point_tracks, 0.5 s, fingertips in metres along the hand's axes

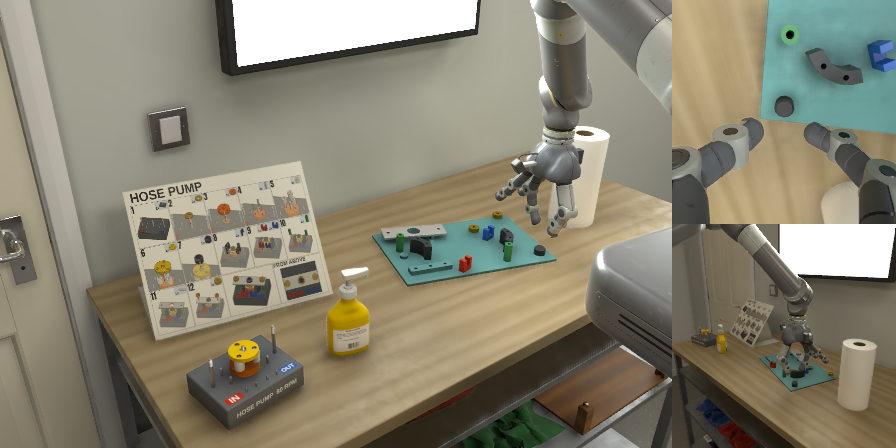R 439 -7 1348, 0 89 45, -35 -42 84, 35, tips 0 -30 176, 30 123 159, 0 28 178, -30 124 157. Base. Camera 1535, -1 -89 -46
0: (552.3, 166.3, 1.294)
1: (552.0, 225.1, 1.325)
2: (535.7, 214.1, 1.372)
3 thumb: (0.000, -0.030, 0.176)
4 index: (0.030, 0.123, 0.159)
5 middle: (0.000, 0.028, 0.178)
6 ring: (-0.030, 0.124, 0.157)
base: (0.000, 0.000, 0.000)

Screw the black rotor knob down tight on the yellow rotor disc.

0: (549.8, 178.3, 1.305)
1: (549.9, 236.2, 1.337)
2: (533.6, 224.6, 1.384)
3 thumb: (0.000, -0.031, 0.175)
4 index: (0.030, 0.125, 0.157)
5 middle: (0.000, 0.029, 0.178)
